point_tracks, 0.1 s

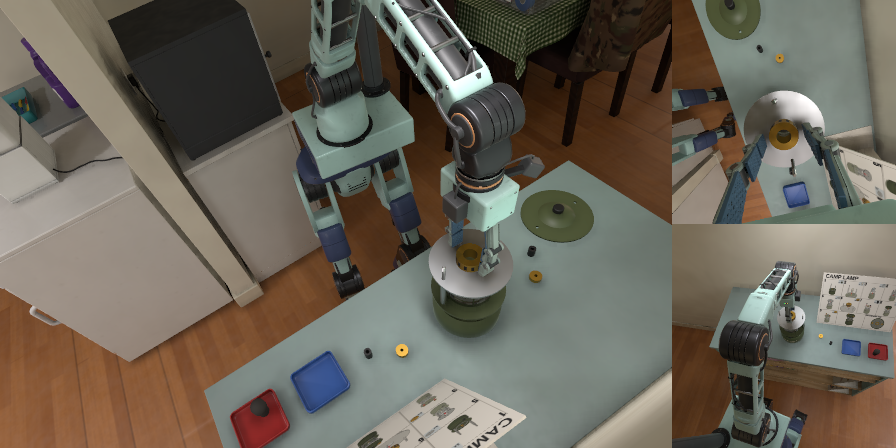R 232 45 710, 19 61 77, 49 62 -61, 64. Base. Camera 1706, -20 -60 -77
0: (474.7, 204.0, 0.618)
1: (453.4, 233.7, 0.736)
2: (487.2, 265.7, 0.684)
base: (0.000, 0.000, 0.000)

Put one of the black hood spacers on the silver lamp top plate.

0: (477.7, 193.9, 0.603)
1: (455.5, 225.7, 0.721)
2: (490.2, 257.8, 0.669)
